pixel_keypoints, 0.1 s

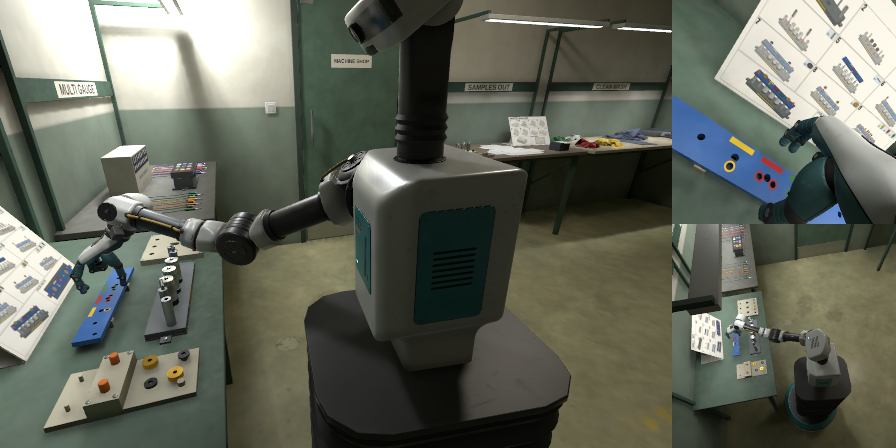R -608 158 886, 0 93 37, -95 12 -29, 72, tips 15 3 125, 24 90 125, 6 90 125, -10 40 66, -22 39 59. Base. Camera 555, 0 -93 -38

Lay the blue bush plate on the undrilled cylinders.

R257535509287591508251599511t500500500i500500500m500501500r500500500l500500500 B500500500
